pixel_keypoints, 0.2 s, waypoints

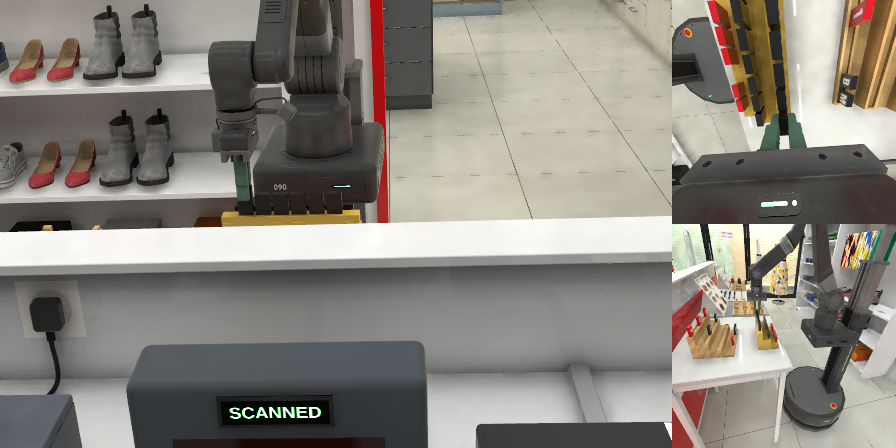R -158 -56 1675, 5 92 40, -8 40 -91, 11. Base. Camera 751, -5 -92 -40

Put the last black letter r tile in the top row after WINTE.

R402358502410452501407461503 B500500500
